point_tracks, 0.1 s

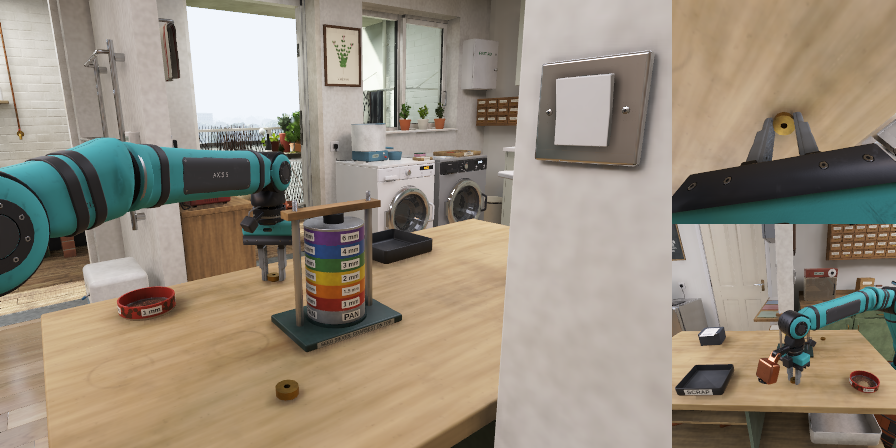R -136 110 954, 3 97 23, -99 0 12, 27. Base. Camera 342, -2 -97 -23
0: (269.2, 219.9, 0.926)
1: (283.2, 273.6, 0.951)
2: (262.3, 273.3, 0.956)
base: (0.000, 0.000, 0.000)

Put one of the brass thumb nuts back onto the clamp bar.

0: (272.3, 211.9, 0.907)
1: (280.5, 266.5, 0.935)
2: (271.2, 266.8, 0.935)
